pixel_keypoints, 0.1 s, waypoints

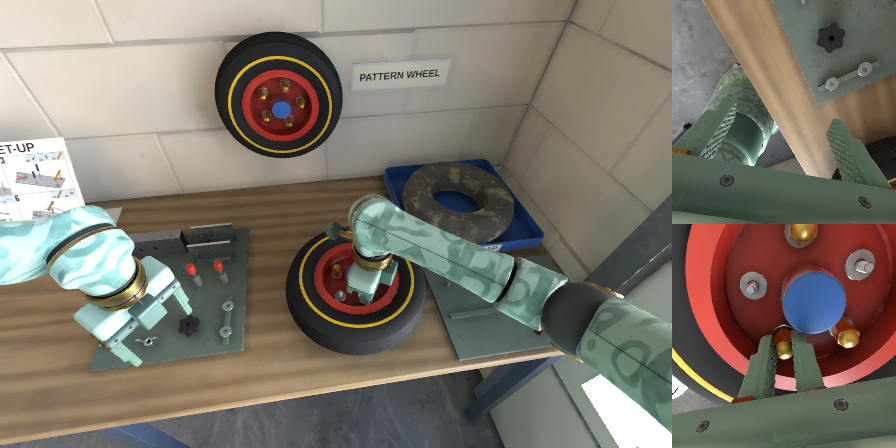R 63 139 655, 1 68 73, 41 -67 62, 17. L -276 168 511, 0 68 73, 51 -63 59, 87. Base. Head -9 47. Camera 675, 0 -68 -73

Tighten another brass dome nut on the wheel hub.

R534550498525609507536597491 L289598498351620499295703498 B500500500 E499500
